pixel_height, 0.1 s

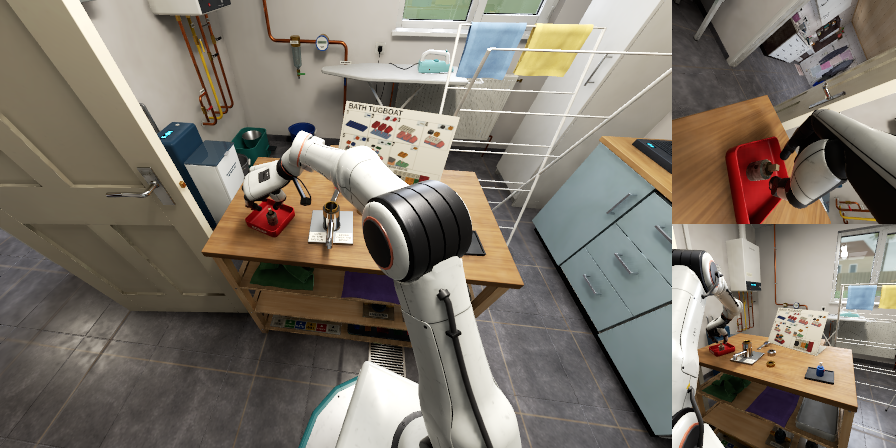R -232 572 595, -13 93 36, -98 -6 -19, 19, tips 21 38 177, 21 95 178, 9 61 105, -14 57 94, -30 56 84. Base. Camera 647, 0 74 67, 100 0 0

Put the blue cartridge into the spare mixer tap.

R267202090500501500510t500493500i500506500m500500500r500499499l501500500 B500500500
